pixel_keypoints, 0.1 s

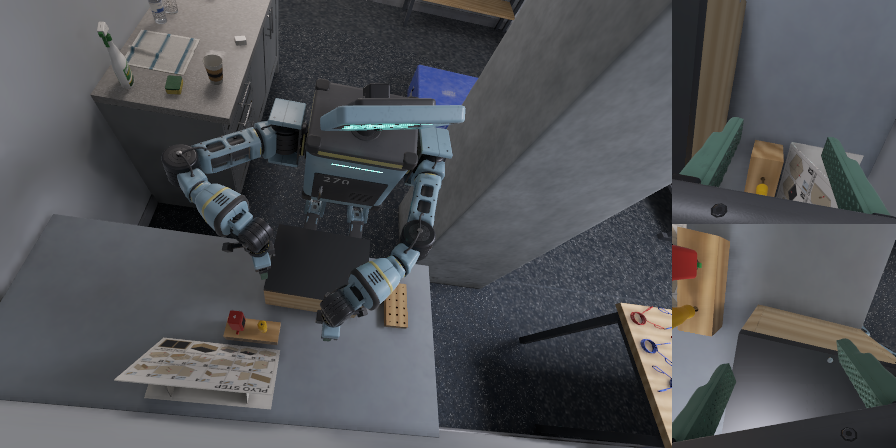R -246 125 1043, -15 47 87, -34 -85 40, 90. L -26 320 1012, -14 49 86, -9 86 -51, 70. Base. Camera 2058, 15 -47 -87

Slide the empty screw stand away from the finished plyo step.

R422534500428581498420532502 L496636500 B500528500
